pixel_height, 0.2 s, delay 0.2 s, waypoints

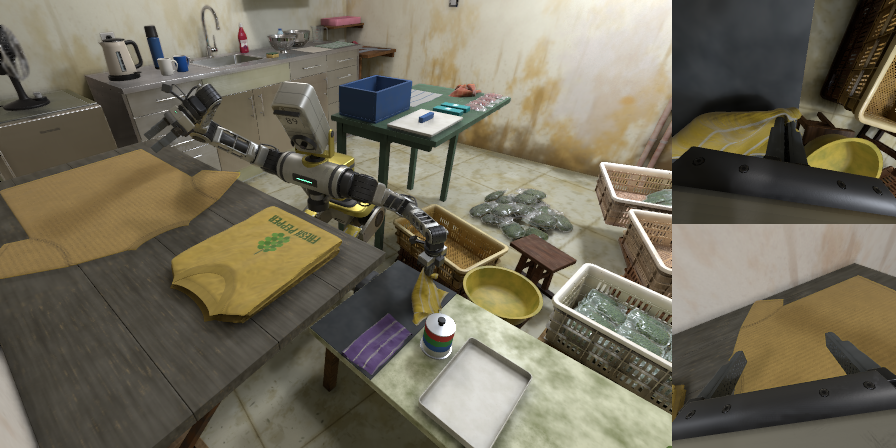R -544 362 978, -75 46 -48, -54 -1 84, 110. L 351 931 1025, 5 98 17, 79 -15 60, 3. Base. Camera 1003, -1 56 83, 100 2 0

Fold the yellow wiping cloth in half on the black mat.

R152140641 L411268050522485501503 B500500500
